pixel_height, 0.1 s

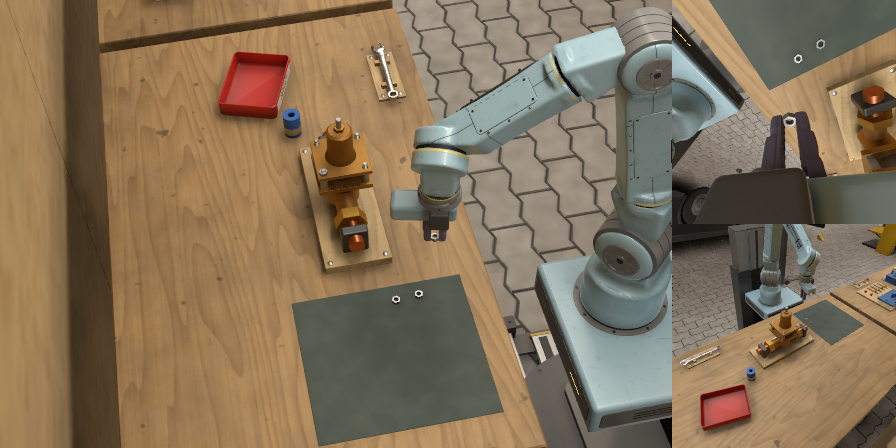R 105 1337 1088, 1 100 0, -100 1 8, 12. Base. Camera 1480, -4 77 64, 100 5 0

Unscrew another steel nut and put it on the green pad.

R446260089500500500496 B500500500
